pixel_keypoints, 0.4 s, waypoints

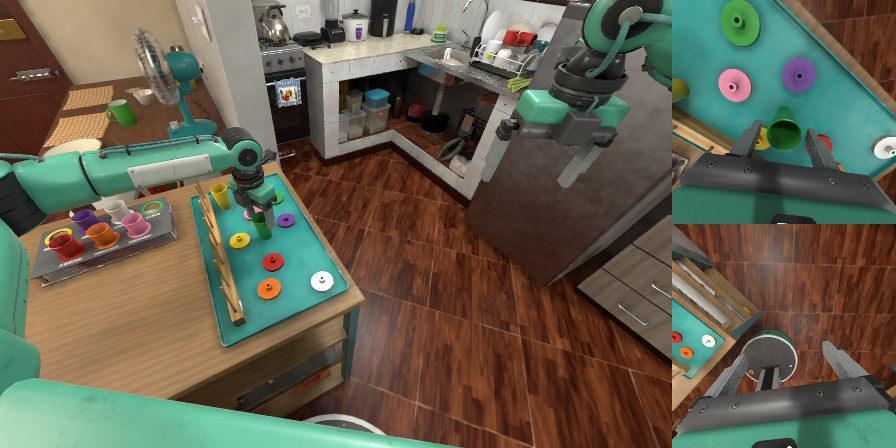R 306 -78 425, 0 69 72, 99 9 -9, 110. L -201 -15 709, -1 69 72, 82 42 -39, 65. Base. Camera 579, 0 -69 -72

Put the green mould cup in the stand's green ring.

R737311500 L414437500432497508417484492 B500500500
